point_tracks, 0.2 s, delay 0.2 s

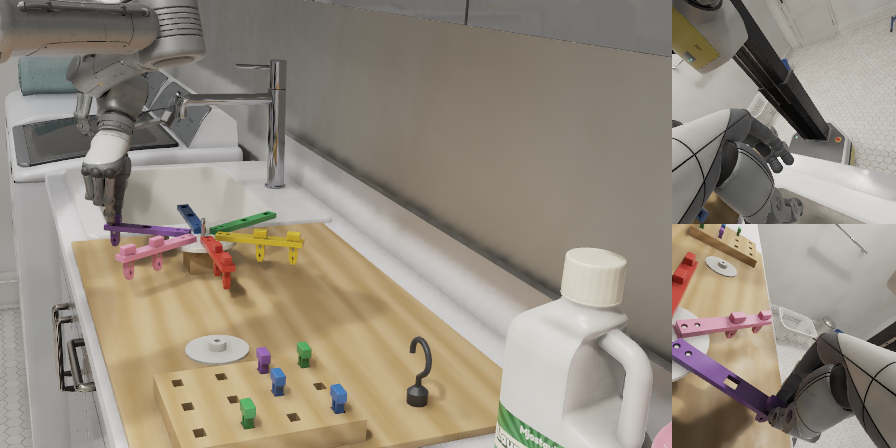R -400 -17 1487, -4 95 30, -15 29 -94, 2, tips 16 38 134, 17 62 135, 7 49 68, -11 46 60. L -517 -208 1790, -4 95 29, 37 -26 89, 38, tips 14 -23 134, 26 -77 136, 7 -77 136, -11 -43 71. Base. Camera 541, 4 -95 -30
0: (109.4, 147.8, 1.451)
1: (114.5, 211.6, 1.498)
2: (109.6, 215.0, 1.477)
3: (0.016, 0.038, 0.134)
4: (0.017, 0.062, 0.135)
5: (0.007, 0.049, 0.068)
6: (-0.011, 0.046, 0.060)
10: (93.5, 70.9, 1.755)
11: (104.1, 124.9, 1.816)
12: (87.4, 129.1, 1.765)
13: (0.014, -0.023, 0.134)
14: (0.026, -0.077, 0.136)
15: (0.007, -0.077, 0.136)
16: (-0.011, -0.043, 0.071)
base: (0.000, 0.000, 0.000)

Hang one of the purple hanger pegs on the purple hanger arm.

0: (109.2, 147.7, 1.451)
1: (114.6, 211.3, 1.499)
2: (109.1, 215.1, 1.476)
3: (0.016, 0.035, 0.134)
4: (0.017, 0.063, 0.135)
10: (93.6, 71.0, 1.755)
11: (104.2, 124.9, 1.816)
12: (87.5, 129.1, 1.765)
15: (0.007, -0.077, 0.135)
